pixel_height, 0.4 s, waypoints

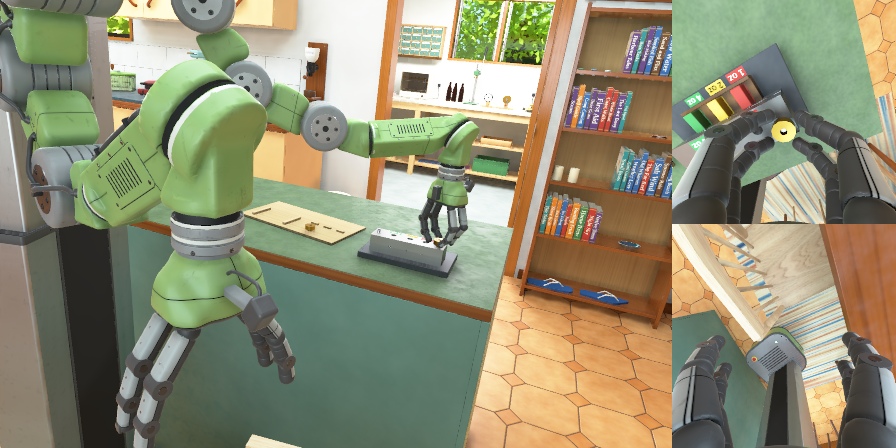R -91 308 369, 2 100 -1, -73 1 -69, 126, tips 18 -74 147, 18 74 147, -18 74 147, -18 -74 147. L 285 390 1065, 0 100 0, 61 0 -79, 20, tips 18 18 147, 18 -18 146, -18 -19 147, -18 18 147. Base. Camera 474, 3 33 94, 100 -8 0

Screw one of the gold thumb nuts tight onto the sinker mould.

R212391166 L439238084500392500499t499500500i500500501m500500500r500499500 B500500500
